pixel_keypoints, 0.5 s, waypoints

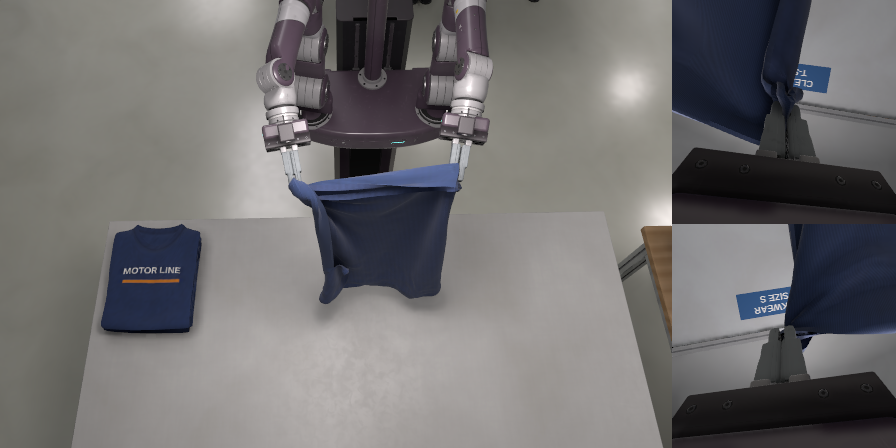R -86 -90 1181, 19 98 -1, 98 -18 7, 4. L 251 -102 1177, -17 99 -1, 98 16 -10, 7. Base. Camera 1732, -1 -43 -90

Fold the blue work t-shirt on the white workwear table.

R448351500454435500463433500 L628342500624427500614424500
